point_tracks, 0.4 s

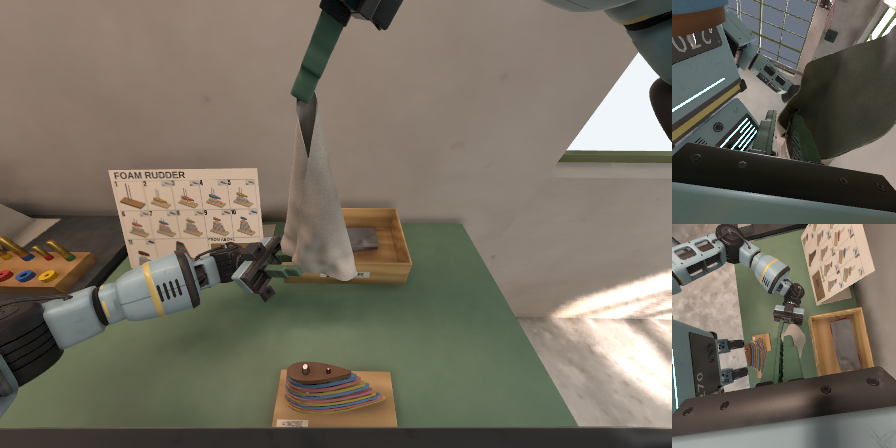R -33 -146 237, -50 64 58, -3 -68 73, 2. L -66 71 403, 85 -9 -52, 35 -64 68, 22. Base. Head 0 43. Camera 588, 0 -73 -68
0: (370.5, -75.2, 0.167)
1: (302.7, 87.9, 0.229)
2: (304.3, 83.0, 0.245)
10: (254.1, 262.3, 0.465)
11: (303.3, 254.0, 0.417)
12: (292.6, 271.6, 0.389)
base: (0.000, 0.000, 0.000)
head: (-0.001, 0.752)

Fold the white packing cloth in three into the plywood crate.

0: (370.5, -75.3, 0.167)
1: (302.6, 88.2, 0.228)
2: (304.4, 82.6, 0.246)
10: (254.2, 262.5, 0.465)
11: (302.9, 255.0, 0.415)
12: (293.3, 270.8, 0.390)
head: (-0.001, 0.749)
